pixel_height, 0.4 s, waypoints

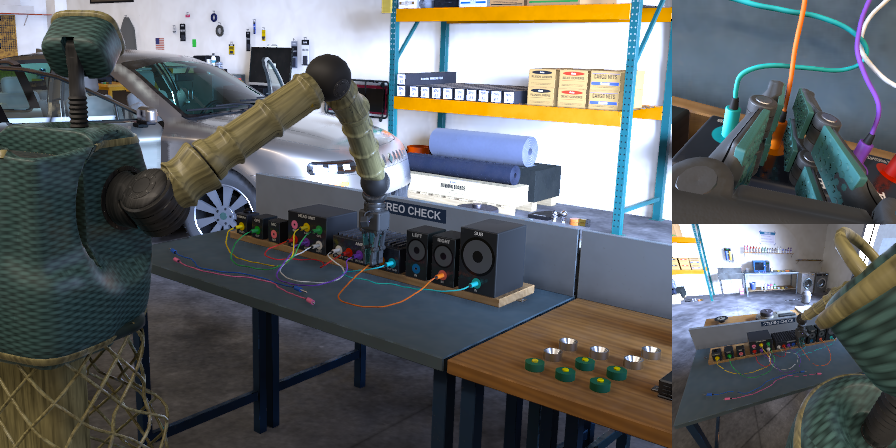R 118 641 2370, -1 100 -2, -73 1 68, 12. Camera 711, 0 22 98, 100 -1 0

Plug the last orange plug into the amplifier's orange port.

R375256070501500499489
